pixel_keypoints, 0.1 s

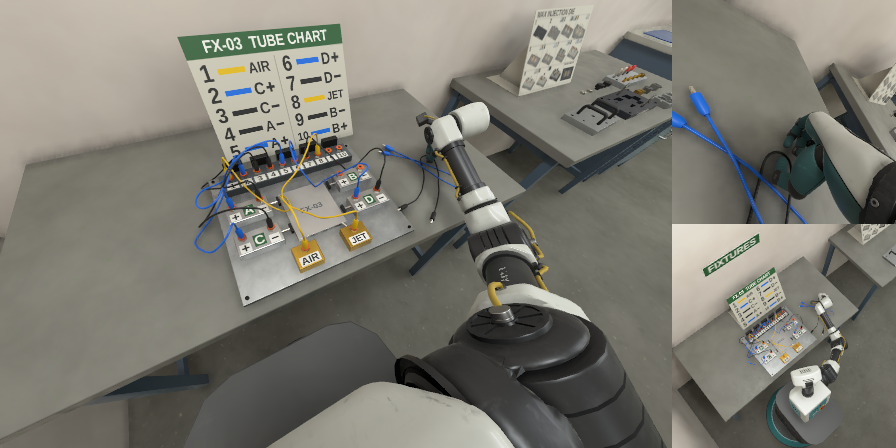R 310 -226 758, -8 55 83, 22 -81 55, 7, tips 18 31 107, 18 63 108, 6 43 75, -10 40 66, -21 39 59. Base. Head -27 48. Camera 487, 7 -54 -84

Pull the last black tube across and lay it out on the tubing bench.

R606353505589403508589398501t500505500i500495500m500500500r500500500l500500500 B500500500
